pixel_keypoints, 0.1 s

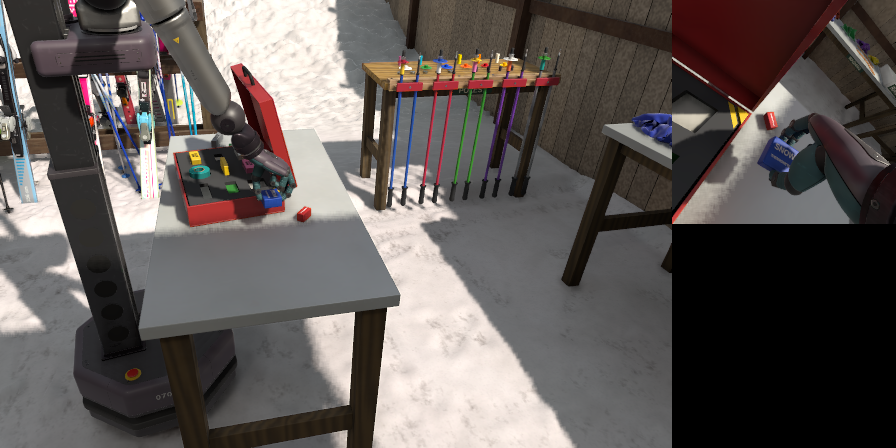R -165 -74 1233, -12 86 49, 93 -8 36, 41, tips 15 18 124, 23 74 126, 6 74 125, -10 43 56, -22 42 51. Base. Camera 1471, 3 -85 -52

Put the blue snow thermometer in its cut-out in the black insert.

R414377530404441530421440526t501518497i499492498m500491498r500499500l501500500 B500500500
